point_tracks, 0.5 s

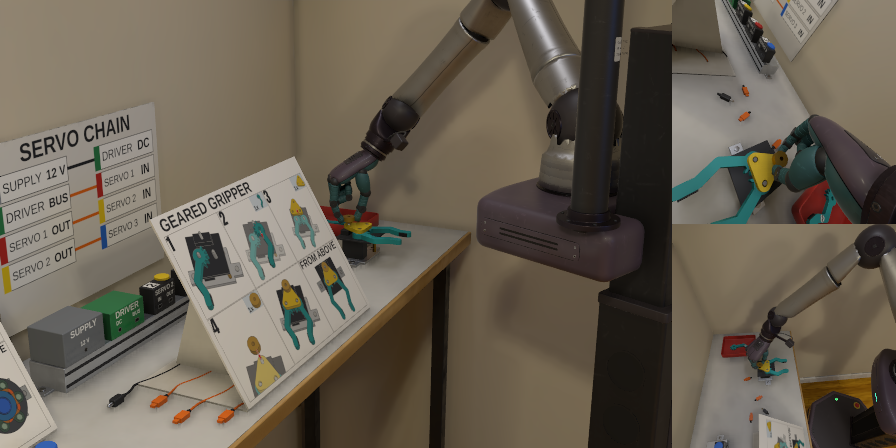R 25 -16 1941, 1 96 29, -98 6 -17, 9, tips 15 29 124, 16 62 125, 6 45 63, -10 43 56, -22 42 51. Base. Camera 650, -1 -95 -30
0: (346.6, 158.0, 1.905)
1: (354.1, 214.6, 1.943)
2: (340.0, 215.5, 1.938)
3: (0.015, 0.029, 0.124)
4: (0.016, 0.062, 0.125)
5: (0.006, 0.045, 0.063)
6: (-0.010, 0.043, 0.056)
7: (-0.022, 0.042, 0.051)
base: (0.000, 0.000, 0.000)

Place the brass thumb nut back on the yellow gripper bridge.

0: (347.6, 158.8, 1.906)
1: (350.4, 216.9, 1.933)
2: (345.0, 214.6, 1.949)
3: (0.018, 0.045, 0.119)
4: (0.018, 0.047, 0.120)
5: (0.006, 0.044, 0.063)
6: (-0.011, 0.043, 0.056)
